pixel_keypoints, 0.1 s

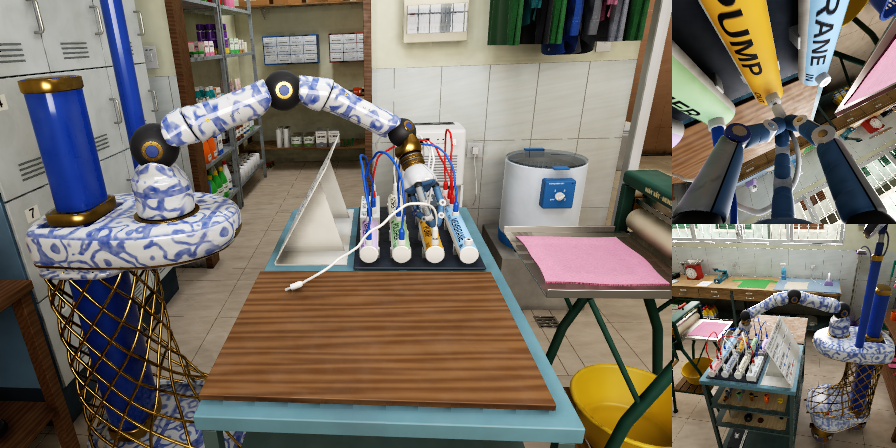R 242 -7 1139, 27 93 -25, 56 -36 -74, 0, tips 0 -6 145, 7 4 149, -9 2 148. Base. Camera 1345, -4 -93 -37

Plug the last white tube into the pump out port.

R580435504t500504498i488493492m512496493 B500500500
